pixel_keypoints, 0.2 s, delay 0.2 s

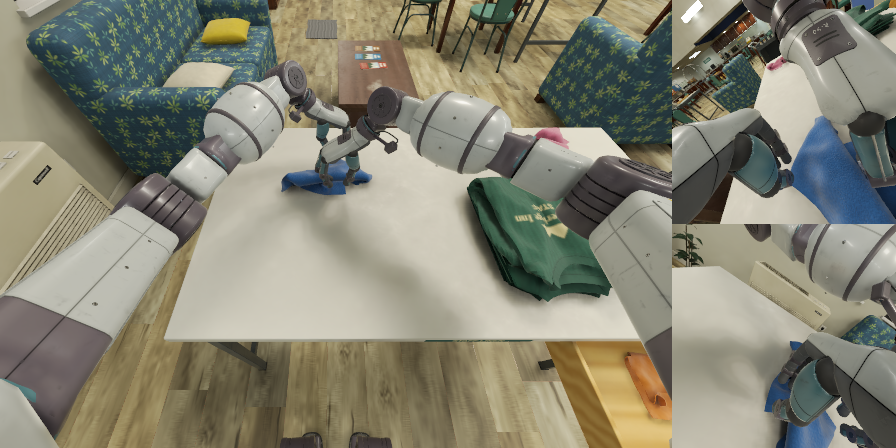R 6 -128 789, -2 58 81, -100 -1 -1, 28, tips 21 34 154, 30 82 155, 6 82 154. L -5 -244 862, 2 57 82, -97 23 -13, 10, tips 22 -43 153, 30 -73 155, 6 -74 154. Base. Head 0 55. Camera 1425, 0 -57 -82

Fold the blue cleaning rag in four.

R502386501509434501493434501t500499500i500500500m500500500 L496337502492389501504385503t500500500i500500500m500500501 B500500500 E500499
